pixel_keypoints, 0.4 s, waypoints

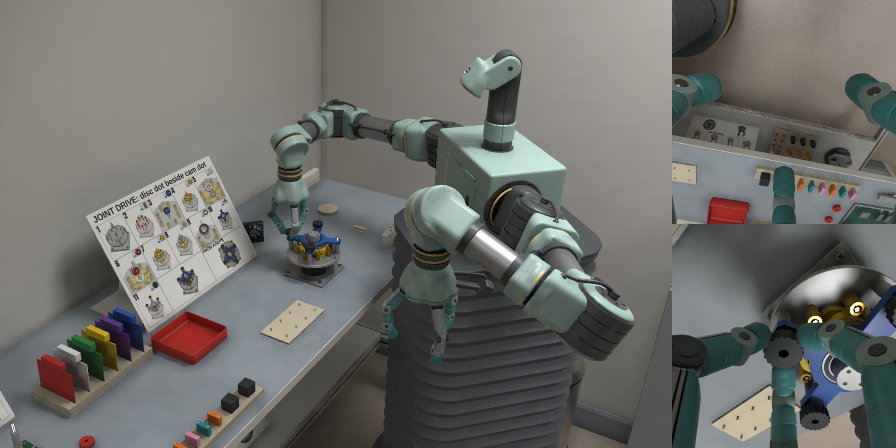R -117 15 1858, -2 88 47, 98 12 -19, 23, tips 0 -19 146, 16 10 146, -18 10 146. L 150 191 1216, -1 88 47, 25 46 -86, 92, tips 0 54 147, 47 -27 147, -46 -27 146. Base. Camera 1004, 1 -88 -47

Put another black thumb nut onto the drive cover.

R453446500453504504456512496t500506498i491497496m506495497 L592577500599699498575638502t500500500i500500500m500500500 B500500500
